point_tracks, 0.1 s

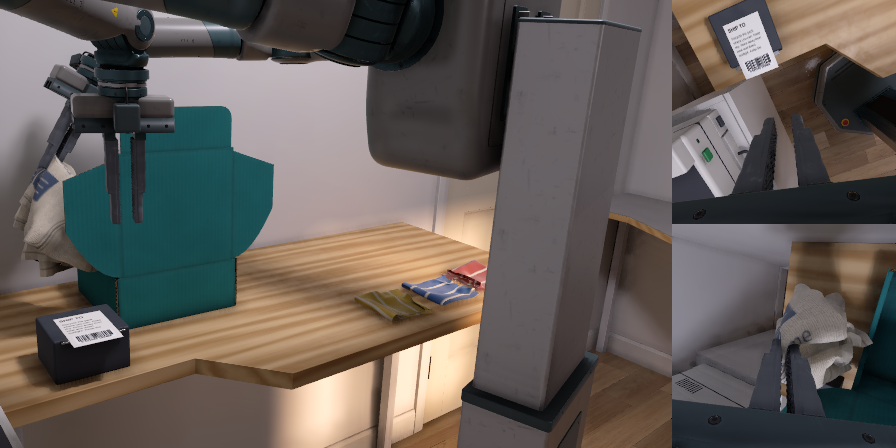R -515 -109 1167, -43 90 -6, 66 36 66, 6. L -298 -15 921, -6 96 28, 91 -6 42, 18. Base. Camera 547, 6 -96 -27
0: (79.9, 103.4, 1.174)
1: (42.4, 159.4, 1.158)
2: (56.3, 165.6, 1.176)
10: (122.9, 128.3, 0.888)
11: (139.5, 211.9, 0.929)
12: (111.5, 213.4, 0.913)
base: (0.000, 0.000, 0.000)

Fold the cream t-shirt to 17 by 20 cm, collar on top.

0: (72.9, 117.5, 1.172)
1: (33.4, 172.6, 1.155)
2: (46.0, 178.6, 1.170)
10: (122.3, 128.5, 0.888)
11: (139.0, 212.1, 0.929)
12: (111.0, 213.6, 0.913)
